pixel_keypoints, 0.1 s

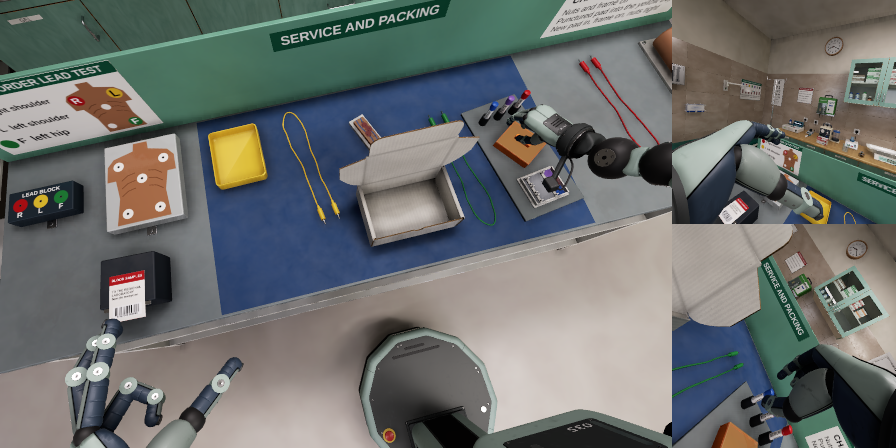R 398 -208 713, -8 -14 99, -58 -80 -16, 16, tips 13 20 104, 13 60 106, 5 37 62, -8 34 56. L -134 105 265, 16 -73 66, 92 36 18, 81, tips 13 11 103, 20 -89 104, 5 -89 105, -8 -33 56. Base. Camera 779, -2 -30 -95

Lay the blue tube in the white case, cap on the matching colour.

R699344557679358541671344546t500500500i500500500m500501500r500500500 L234917500t500500500i500500500m500500500r500500500 B500500500
